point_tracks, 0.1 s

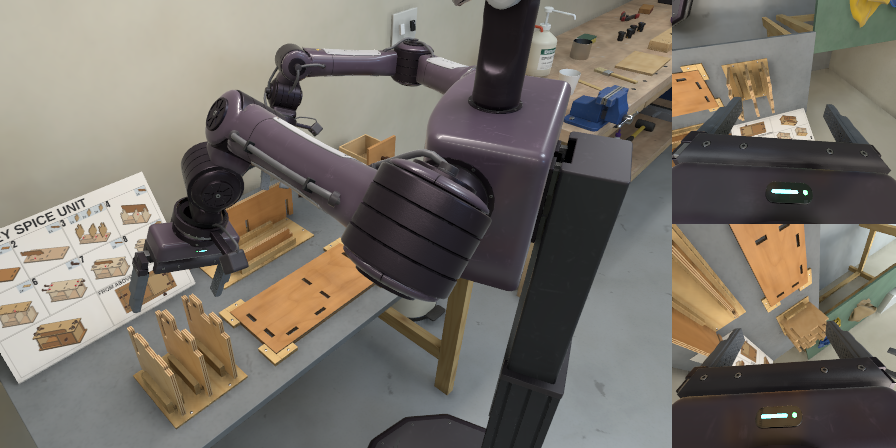R -142 -92 1207, -11 99 -3, 48 3 -88, 110. L -225 100 752, -36 76 55, -77 9 -64, 110. Base. Camera 901, -1 -80 -60
0: (279.2, 131.4, 1.210)
1: (263.2, 184.1, 1.264)
2: (284.3, 182.0, 1.150)
10: (195.7, 229.9, 0.686)
11: (131.5, 301.4, 0.710)
12: (218.8, 285.1, 0.793)
base: (0.000, 0.000, 0.000)

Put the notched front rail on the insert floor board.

0: (270.5, 140.2, 1.199)
1: (257.5, 191.4, 1.265)
2: (281.5, 194.6, 1.156)
10: (195.9, 229.8, 0.686)
11: (131.7, 301.3, 0.710)
12: (218.9, 285.0, 0.793)
